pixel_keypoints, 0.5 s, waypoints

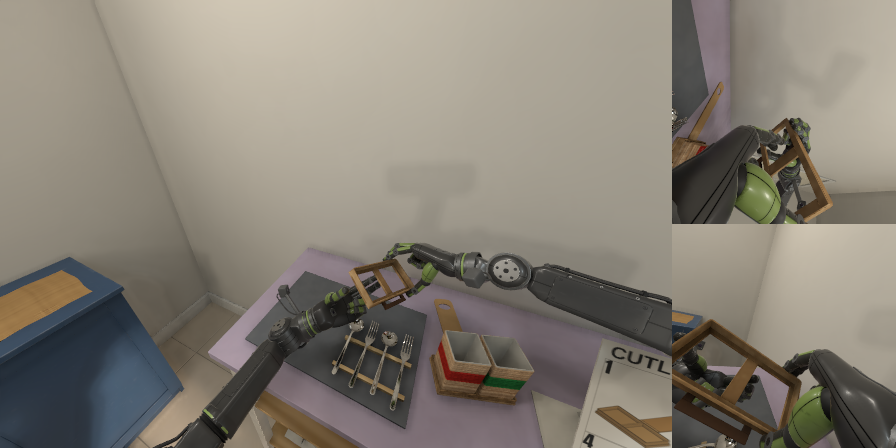R 158 126 572, -55 62 56, -43 -79 44, 80, tips 15 0 125, 24 95 126, 6 95 126, -10 43 56, -22 42 50. L 59 141 529, 58 -59 -56, -70 0 -72, 96, tips 15 12 123, 24 -106 124, 7 -106 125, -10 -40 66, -21 -39 60. Camera 632, 0 -86 -51

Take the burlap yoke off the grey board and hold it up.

R601534499573598505554553493t501519500i499489501m500491500r500500500l501499501 L502616481516591475547577476t500500500i500500501m500500500r500500500l500500500
